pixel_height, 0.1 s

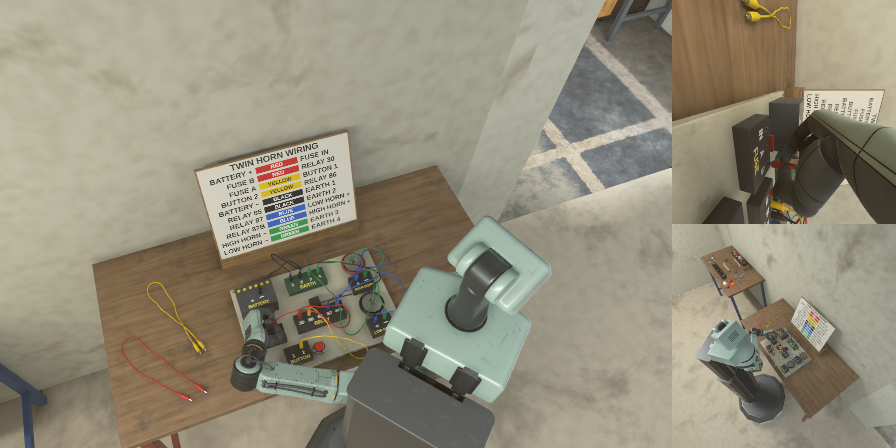R -130 1507 656, 62 62 48, -60 -3 80, 0, tips 21 42 129, 25 65 131, 8 54 76, -14 52 68. Base. Camera 1574, 2 83 56, 100 -3 0

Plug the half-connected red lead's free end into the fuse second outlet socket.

R276323066502500497501t502509496i502490494m500500500r500500500 B500500500
